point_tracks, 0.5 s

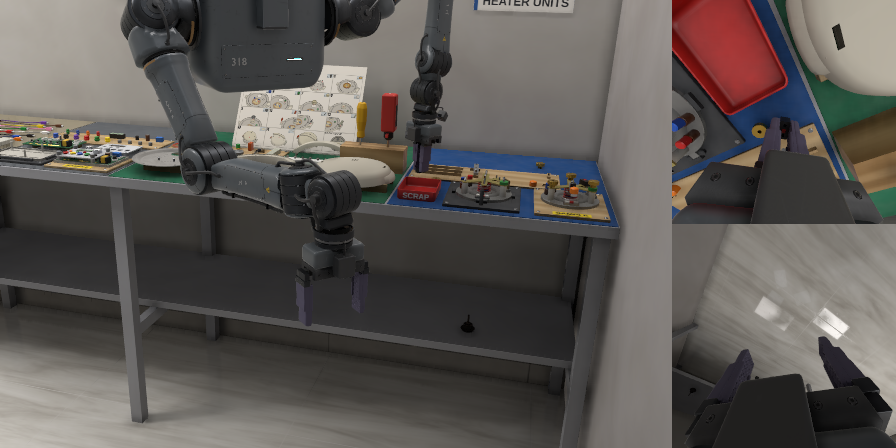R -6 148 1176, -2 94 34, -86 15 -48, 94. L 237 -161 1909, -3 94 34, -60 -29 75, 14. Base. Camera 531, 2 -94 -34
0: (332.5, 244.0, 1.136)
1: (359.4, 302.1, 1.204)
2: (301.8, 316.3, 1.149)
10: (423.0, 122.7, 1.869)
11: (415.8, 164.0, 1.922)
12: (424.1, 166.7, 1.896)
base: (0.000, 0.000, 0.000)

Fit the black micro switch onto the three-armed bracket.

0: (332.6, 244.0, 1.136)
1: (359.4, 302.1, 1.204)
2: (301.9, 316.3, 1.149)
10: (464.7, 116.4, 1.797)
11: (455.6, 160.3, 1.841)
12: (465.6, 161.3, 1.834)
